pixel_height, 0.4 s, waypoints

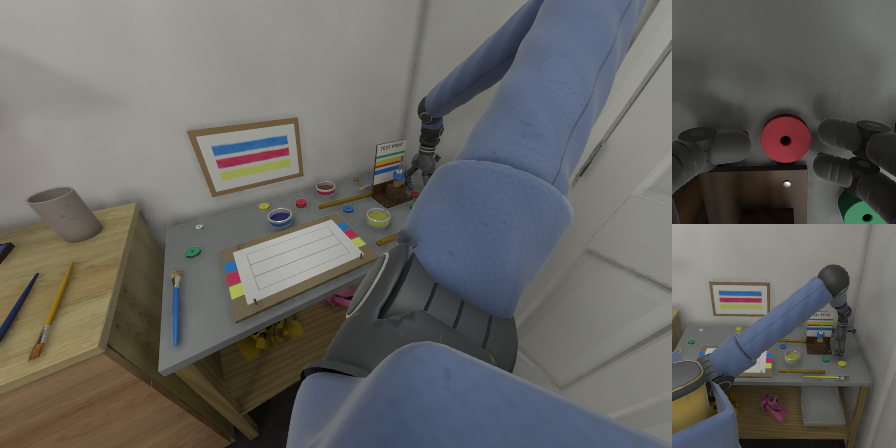R 350 489 865, -1 100 -1, 41 0 -91, 49, tips 0 -36 159, 15 35 160, -15 35 161. Base. Head -63 37. Camera 504, 0 61 79, 100 0 0

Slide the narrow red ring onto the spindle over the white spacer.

R414194002500500500501t500500500i500500500m500500500 B500500500
